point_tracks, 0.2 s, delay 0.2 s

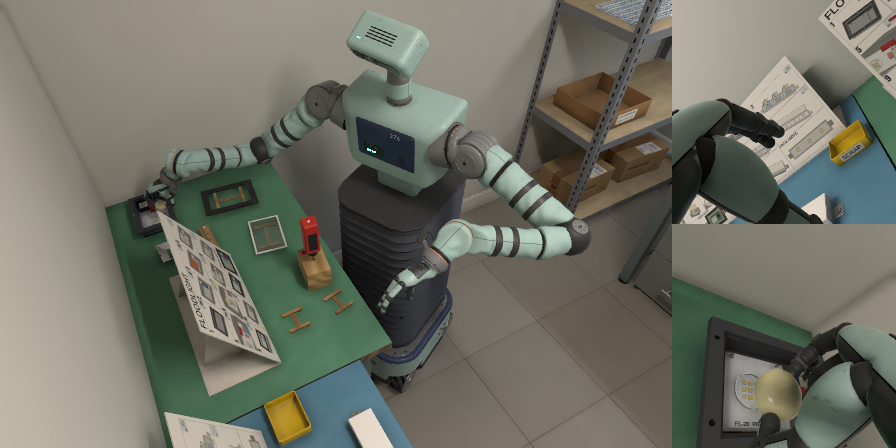R -557 -57 1600, -1 72 69, -99 -12 12, 20, tips 14 17 91, 14 61 92, 5 38 53. L 138 180 1156, -32 83 45, 72 -10 69, 81, tips 13 10 103, 18 -89 104, 3 -89 105. Base. Camera 1165, -4 -70 -71
0: (151.3, 175.5, 1.517)
1: (166.5, 205.8, 1.597)
2: (154.7, 204.3, 1.602)
3: (0.014, 0.017, 0.091)
4: (0.014, 0.061, 0.092)
5: (0.005, 0.038, 0.053)
10: (415.4, 259.4, 1.102)
11: (408.2, 296.6, 1.191)
12: (380.5, 305.5, 1.121)
13: (0.013, 0.010, 0.103)
14: (0.018, -0.089, 0.104)
15: (0.003, -0.089, 0.105)
base: (0.000, 0.000, 0.000)

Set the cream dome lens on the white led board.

0: (141.9, 187.1, 1.557)
1: (157.0, 214.7, 1.641)
2: (150.3, 213.6, 1.646)
3: (0.014, 0.020, 0.089)
4: (0.015, 0.056, 0.090)
